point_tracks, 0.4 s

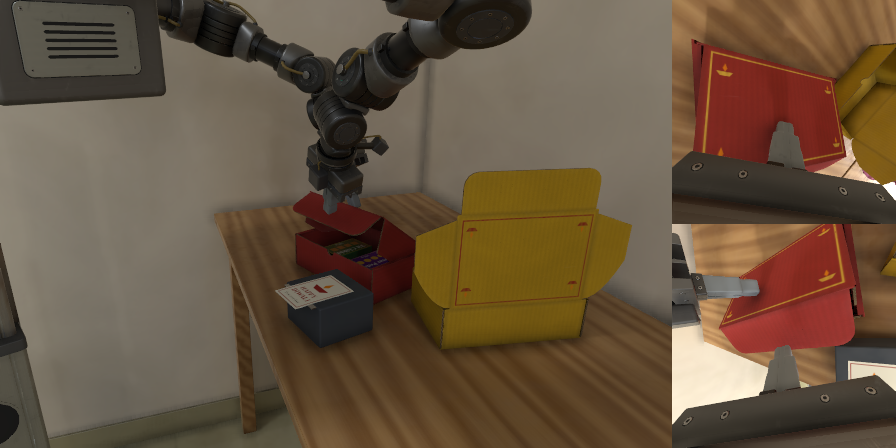R -11 -35 956, -8 64 76, 57 66 -49, 0. L 39 -46 1071, 27 96 0, 58 -16 -80, 0. Base. Camera 475, 0 -94 -34
0: (334.3, 159.0, 0.865)
1: (326.4, 201.8, 0.961)
2: (332.3, 208.4, 0.951)
10: (338.1, 148.2, 1.070)
11: (356.0, 200.9, 1.063)
12: (350.3, 202.7, 1.079)
base: (0.000, 0.000, 0.000)

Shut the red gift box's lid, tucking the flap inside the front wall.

0: (331.3, 162.9, 0.878)
1: (321.9, 204.6, 0.974)
2: (327.6, 211.3, 0.964)
10: (337.9, 148.7, 1.071)
11: (355.7, 201.3, 1.064)
12: (350.1, 203.1, 1.080)
